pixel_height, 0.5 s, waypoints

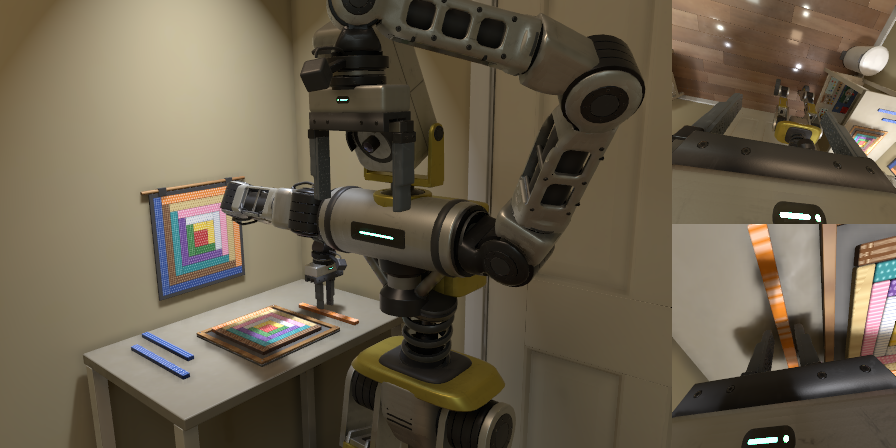R -47 591 1573, -1 100 0, -67 -1 -74, 30. L 24 118 660, 0 100 0, -72 0 69, 110. Base. Camera 628, -1 22 97, 100 3 0

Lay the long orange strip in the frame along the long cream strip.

R324305028500500500500 L358193510 B500500500
